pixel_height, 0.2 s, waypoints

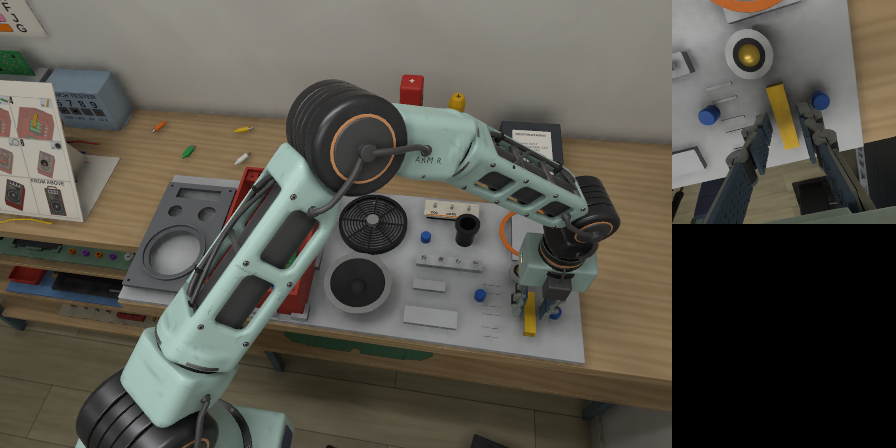R 264 816 370, 0 100 0, 98 0 -18, 32. Base. Camera 862, -7 82 57, 100 9 0

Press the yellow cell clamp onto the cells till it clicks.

R531306046 B500500500
